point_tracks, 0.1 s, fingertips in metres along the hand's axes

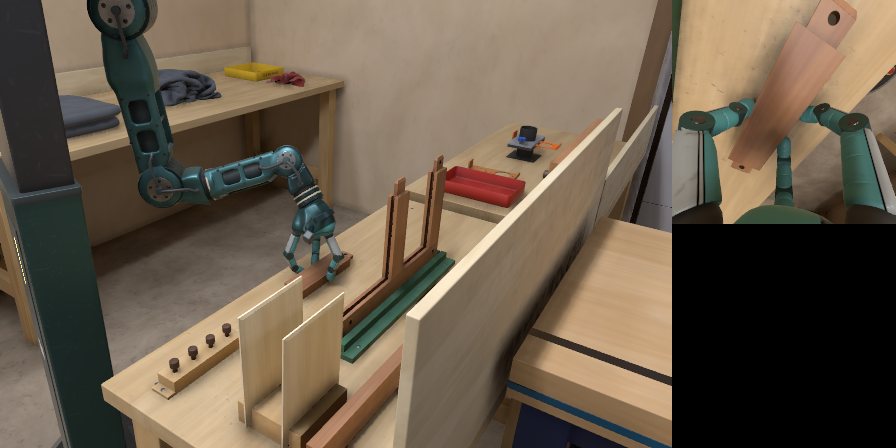R -51 97 1237, -3 90 42, -82 -27 51, 52, tips 0 -46 153, 25 14 150, -25 14 150. Base. Camera 1422, 3 -90 -43
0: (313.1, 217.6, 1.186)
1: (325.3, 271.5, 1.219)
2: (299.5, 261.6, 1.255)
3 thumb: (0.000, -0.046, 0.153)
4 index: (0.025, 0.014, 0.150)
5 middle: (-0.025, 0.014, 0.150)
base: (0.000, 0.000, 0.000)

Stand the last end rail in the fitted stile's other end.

0: (311.6, 207.7, 1.172)
1: (322.8, 261.1, 1.208)
2: (302.8, 253.6, 1.239)
3 thumb: (0.000, -0.024, 0.148)
4 index: (0.015, 0.008, 0.146)
5 middle: (-0.014, 0.008, 0.146)
